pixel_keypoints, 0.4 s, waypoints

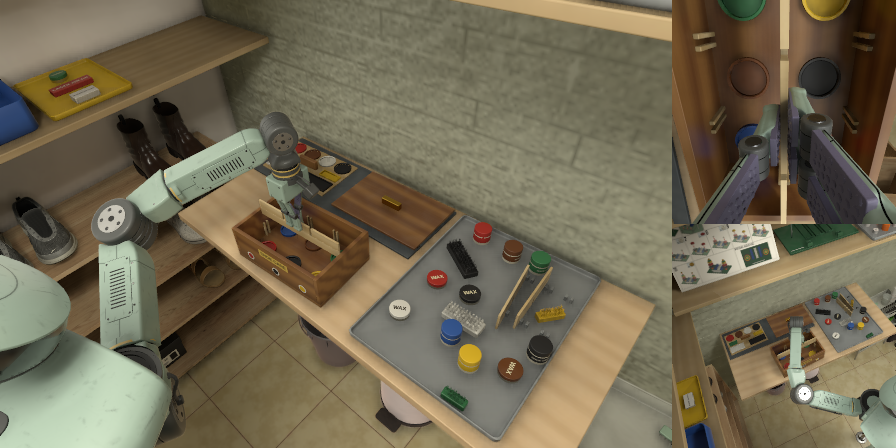R -97 -8 1090, 8 72 69, -65 56 -51, 4. Base. Camera 864, -8 -72 -69

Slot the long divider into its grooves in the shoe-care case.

R454448518463501514459507518
